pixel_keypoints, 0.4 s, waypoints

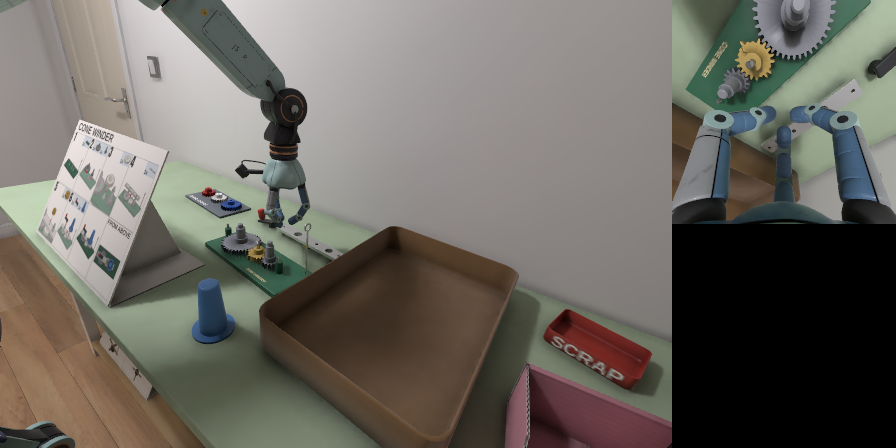R -122 -9 713, -7 90 43, 42 -37 83, 19, tips 0 -19 143, 14 8 142, -15 8 142. Base. Camera 403, 8 -90 -43

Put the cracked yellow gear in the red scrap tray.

R421418434417504422428490452t500493503i508505504m492505504
